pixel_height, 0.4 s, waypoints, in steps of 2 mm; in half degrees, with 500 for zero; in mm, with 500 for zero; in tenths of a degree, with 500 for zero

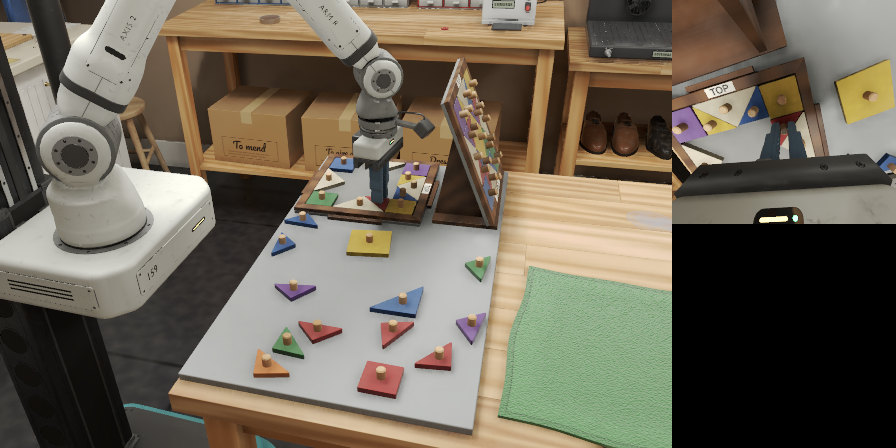R 54 562 1024, 0 100 0, -46 0 -89, 11. Base. Camera 1504, -2 52 85, 100 5 0

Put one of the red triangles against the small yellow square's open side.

R379193471500500500511 B500500500
